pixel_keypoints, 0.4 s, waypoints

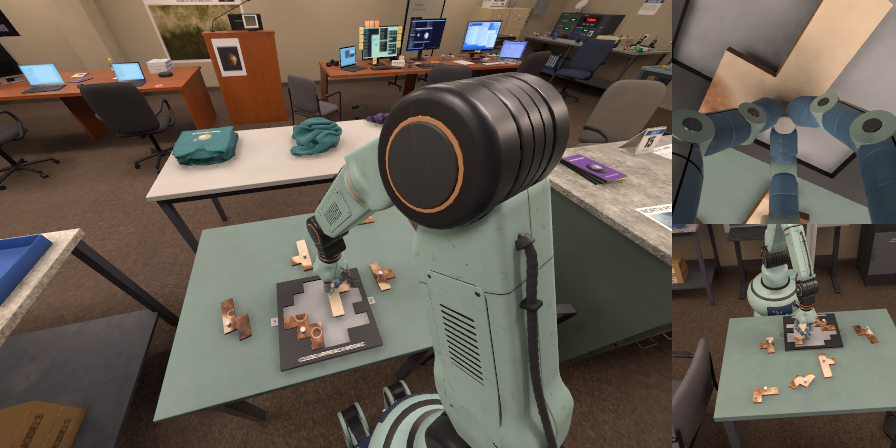R -11 185 676, 3 71 70, -97 20 -16, 6, tips 0 -11 146, 10 5 146, -10 5 145. Base. Camera 663, 0 -70 -71

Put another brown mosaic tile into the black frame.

R493557509501589508489593506t500517490i477488484m521488486 B500500500
